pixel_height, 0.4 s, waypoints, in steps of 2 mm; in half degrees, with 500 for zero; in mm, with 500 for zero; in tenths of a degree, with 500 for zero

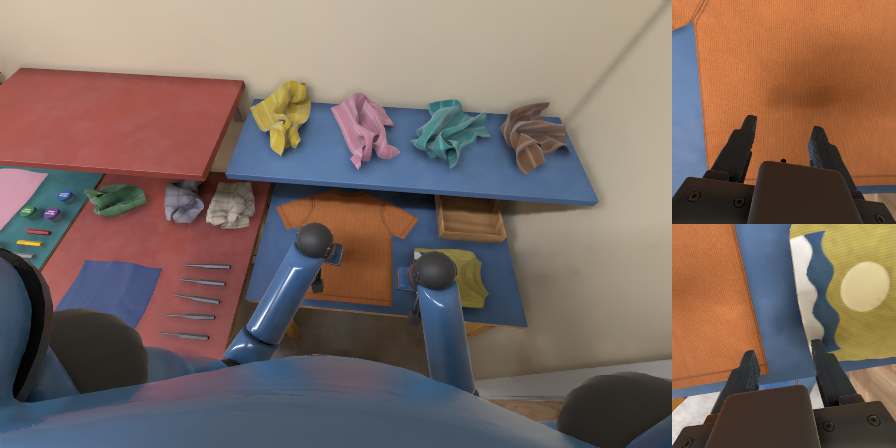R 194 732 250, 2 98 20, 99 0 -10, 57. L -25 734 332, 8 96 26, 96 -1 -27, 58. Base. Camera 1601, 0 86 52, 100 0 0

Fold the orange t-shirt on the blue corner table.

R400289432513500499490 L348244432519512495492 B500500500
